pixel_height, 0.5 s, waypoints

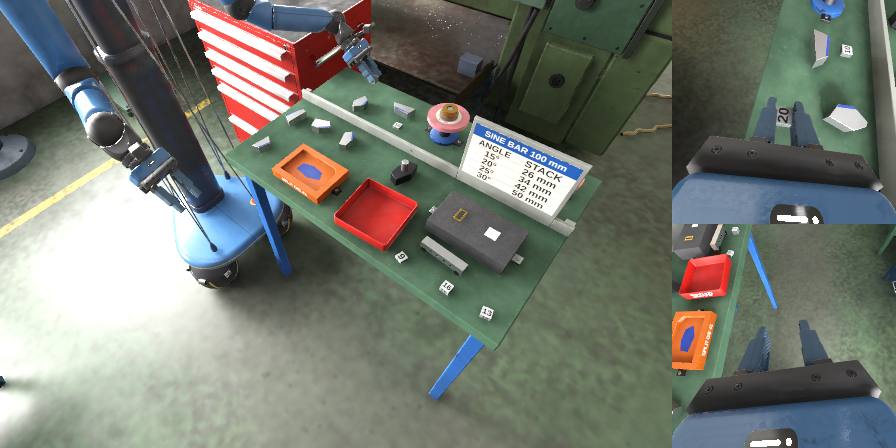R -387 659 547, 65 65 -40, -52 0 -86, 42. L 90 793 1199, 60 66 -46, -61 0 -79, 23. Base. Camera 848, -5 82 57, 100 6 0

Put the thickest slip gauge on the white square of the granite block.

R186199188500500500500 L360070124500528500490 B500500500
